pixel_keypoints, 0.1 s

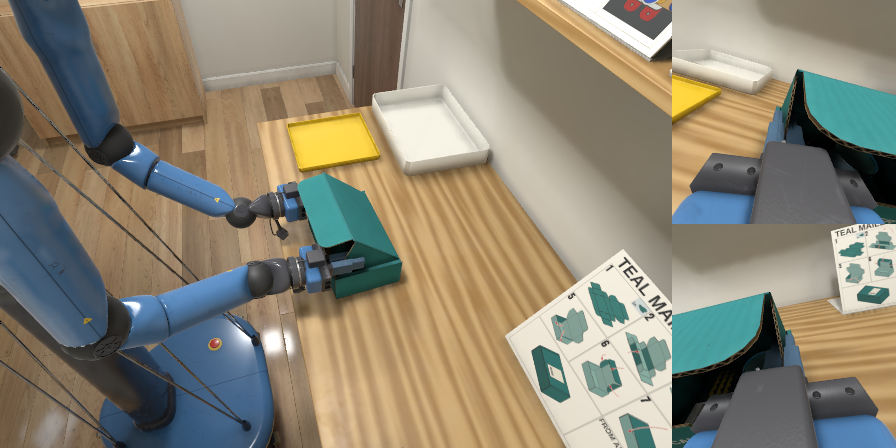R 48 80 933, 96 -16 22, 27 73 -62, 7. L -18 -76 1073, 94 -22 27, 35 66 -67, 7. Base. Camera 867, -2 -66 -75

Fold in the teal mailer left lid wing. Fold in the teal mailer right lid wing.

R461572493511544500517568488 L446468500494456503491450498 B500500500
